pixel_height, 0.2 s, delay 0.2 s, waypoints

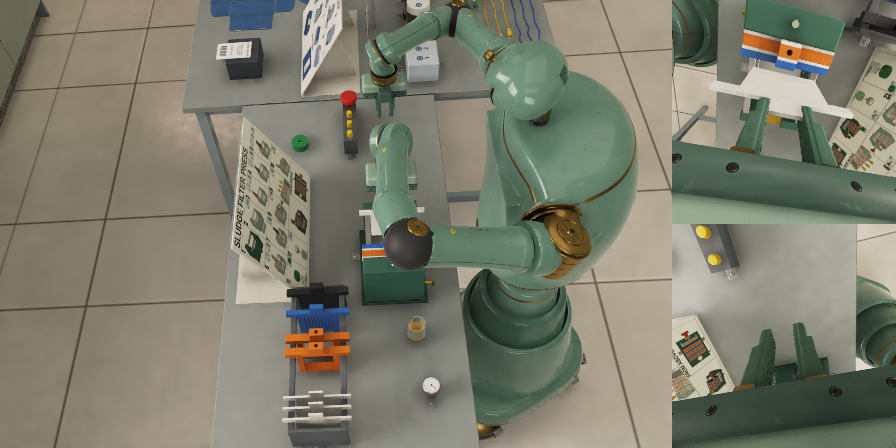R 33 1345 1315, 1 100 1, 100 -1 2, 20. L 34 1287 966, -1 100 -1, -100 -1 -1, 31. Base. Camera 1584, -6 81 58, 100 7 0

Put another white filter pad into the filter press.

R384111240 L391207278500500500490 B500500500
